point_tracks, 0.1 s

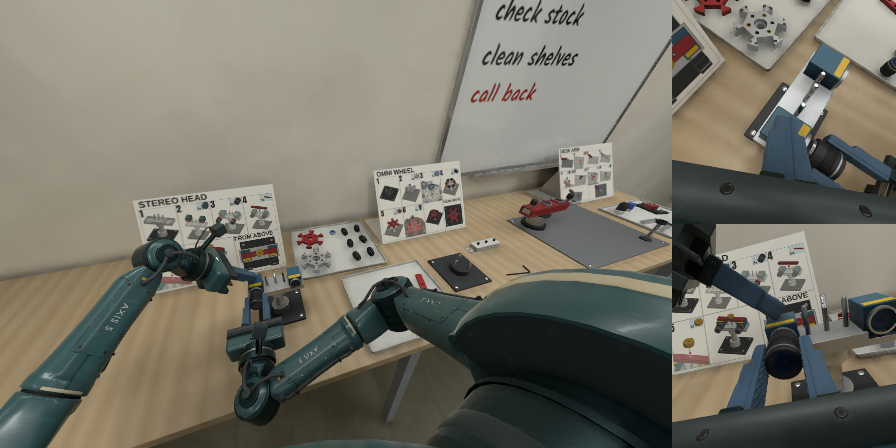R -195 191 551, -29 -55 78, 96 -16 24, 30. L -219 135 574, 52 36 77, 64 43 -63, 0. Base. Camera 595, 0 -83 -56
0: (256.5, 348.8, 0.457)
1: (244.9, 303.1, 0.545)
2: (265.9, 298.1, 0.557)
10: (203.9, 265.8, 0.481)
11: (251.1, 278.0, 0.568)
12: (248.0, 273.4, 0.581)
base: (0.000, 0.000, 0.000)

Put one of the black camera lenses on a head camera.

0: (256.4, 347.3, 0.459)
1: (251.0, 300.6, 0.550)
2: (259.9, 298.5, 0.556)
10: (204.5, 266.7, 0.484)
11: (251.4, 279.0, 0.570)
12: (248.3, 274.3, 0.583)
